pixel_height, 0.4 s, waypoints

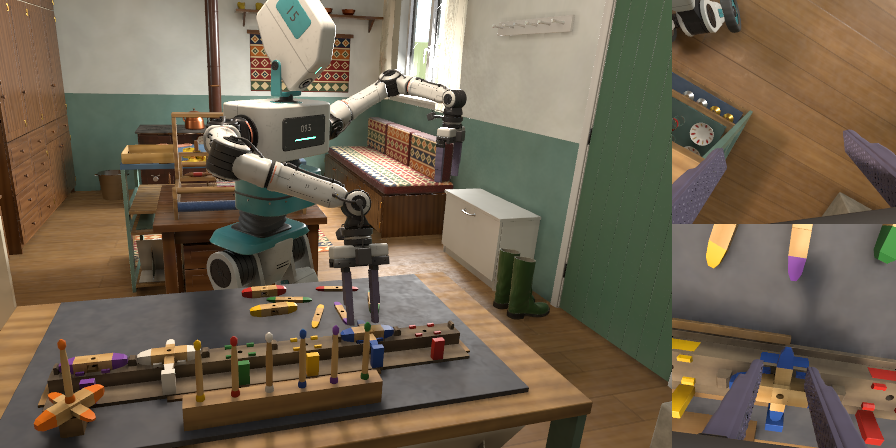R 79 553 1021, 9 94 -34, 96 0 26, 46. L 396 371 1726, 0 100 0, 58 0 81, 128. Base. Camera 630, 1 31 95, 100 -3 0

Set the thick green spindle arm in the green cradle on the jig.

R364299103508506501500 L446174259 B500500500
